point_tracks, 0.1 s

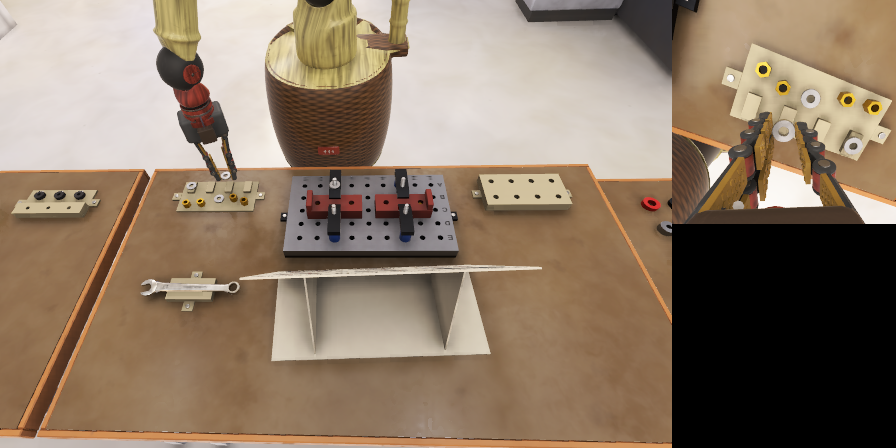R -283 -133 897, 4 59 81, -92 33 -19, 24. Base. Camera 709, -4 -59 -81
0: (207.0, 132.2, 0.800)
1: (231.3, 167.4, 0.901)
2: (214.1, 172.6, 0.892)
base: (0.000, 0.000, 0.000)

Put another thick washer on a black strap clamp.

0: (208.4, 117.4, 0.754)
1: (232.9, 156.1, 0.856)
2: (216.7, 161.6, 0.847)
